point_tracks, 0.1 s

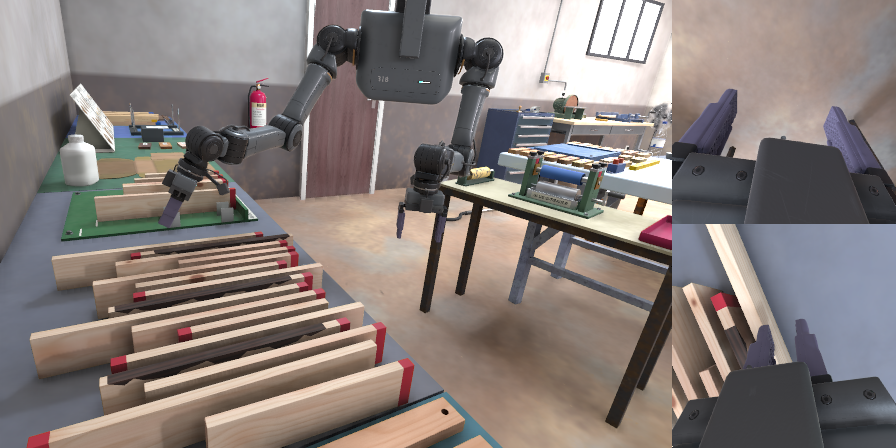R -415 -11 974, -48 87 10, -26 -26 93, 25. L 224 29 1080, -7 93 35, -99 -9 4, 94. Base. Camera 489, 7 -93 -35
0: (187.6, 175.2, 0.961)
1: (164.7, 220.8, 0.953)
2: (167.2, 216.2, 0.995)
10: (424.2, 191.2, 1.038)
11: (396.5, 231.7, 1.083)
12: (438.6, 235.6, 1.078)
base: (0.000, 0.000, 0.000)

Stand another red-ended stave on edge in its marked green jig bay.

0: (187.6, 182.6, 0.943)
1: (165.7, 229.7, 0.935)
2: (165.3, 223.7, 0.974)
10: (424.3, 191.2, 1.038)
11: (396.6, 231.7, 1.083)
12: (438.6, 235.6, 1.078)
